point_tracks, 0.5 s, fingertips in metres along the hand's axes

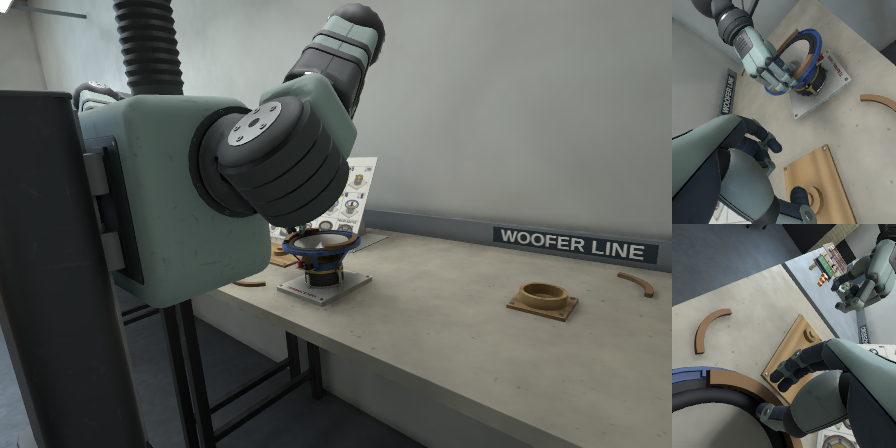R -96 14 929, 6 97 25, -70 -13 70, 22, tips 13 22 104, 20 56 106, 6 56 105, -8 34 55. L -242 -50 1048, 8 97 24, -92 -3 39, 27, tips 13 -12 91, 13 -66 92, 5 -37 62, -9 -34 55. Base. Camera 351, -7 -97 -23
0: (290.7, 179.6, 0.900)
1: (300.8, 230.2, 0.915)
2: (289.9, 227.7, 0.944)
3 thumb: (0.013, 0.022, 0.104)
4 index: (0.020, 0.056, 0.106)
5 middle: (0.006, 0.056, 0.105)
6 ring: (-0.008, 0.034, 0.055)
10: (240.5, 160.6, 1.018)
11: (239.4, 204.8, 1.057)
12: (253.7, 204.9, 1.039)
13 thumb: (0.013, -0.012, 0.091)
14 index: (0.013, -0.066, 0.092)
15 middle: (0.005, -0.037, 0.062)
16 ring: (-0.009, -0.034, 0.055)
base: (0.000, 0.000, 0.000)

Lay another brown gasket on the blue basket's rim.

0: (289.5, 179.4, 0.903)
1: (299.6, 229.8, 0.918)
2: (288.7, 227.3, 0.947)
4 index: (0.020, 0.056, 0.105)
10: (240.5, 160.6, 1.019)
11: (239.3, 204.8, 1.057)
12: (253.7, 204.9, 1.039)
14 index: (0.013, -0.066, 0.091)
16 ring: (-0.009, -0.033, 0.055)
